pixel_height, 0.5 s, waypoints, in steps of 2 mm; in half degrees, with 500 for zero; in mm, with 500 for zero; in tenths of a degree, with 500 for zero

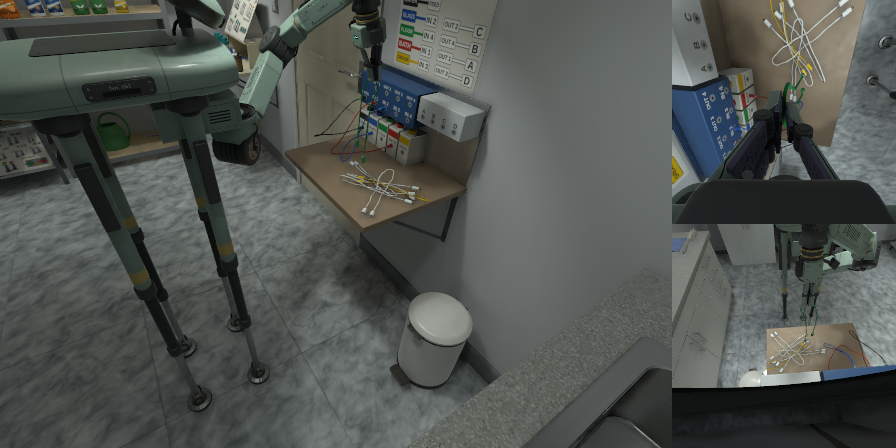R 119 300 1084, 20 97 13, -83 24 -50, 4. Base. Camera 1495, 2 63 78, 100 -2 0

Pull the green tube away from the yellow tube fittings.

R372074597500500500496 B500500500
